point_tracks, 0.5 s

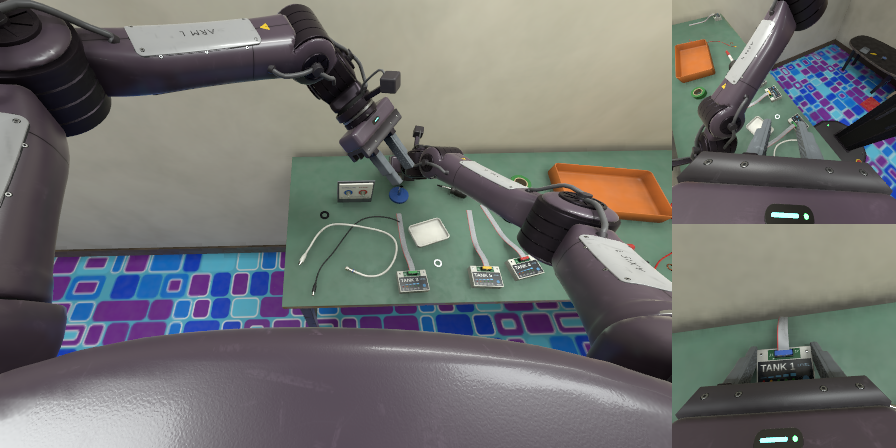R 212 -187 899, 2 -18 98, 100 3 -2, 74. L 122 -101 527, 64 68 37, -57 74 -36, 36. Base. Camera 1513, 0 -49 -87
0: (410.0, 163.8, 0.781)
1: (386.4, 164.4, 0.899)
2: (415.7, 165.1, 0.898)
10: (361.4, 117.7, 0.483)
11: (392.2, 179.6, 0.517)
12: (406.8, 159.9, 0.537)
base: (0.000, 0.000, 0.000)

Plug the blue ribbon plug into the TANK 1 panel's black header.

0: (410.4, 163.7, 0.781)
1: (388.2, 164.3, 0.900)
2: (414.6, 164.9, 0.898)
10: (362.0, 117.8, 0.483)
11: (392.8, 179.8, 0.517)
12: (407.3, 160.0, 0.537)
